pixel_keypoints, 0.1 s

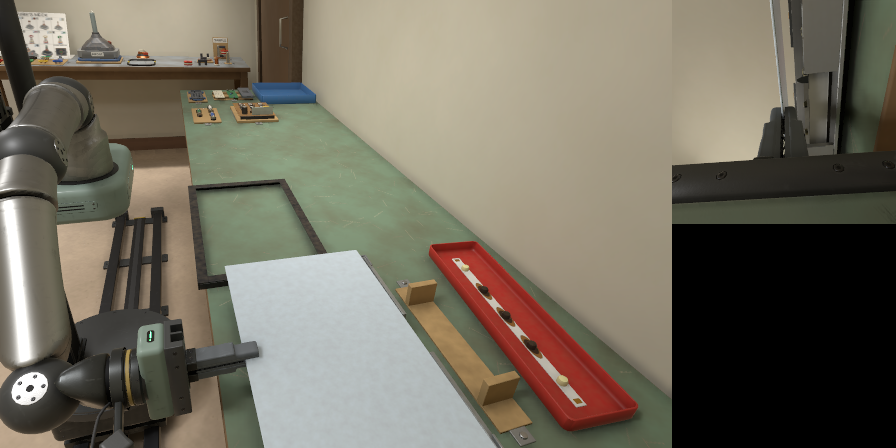R -110 163 540, 94 -10 32, -7 87 48, 2. Base. Camera 461, 6 -87 -48

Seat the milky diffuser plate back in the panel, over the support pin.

R310733508412695507412708503
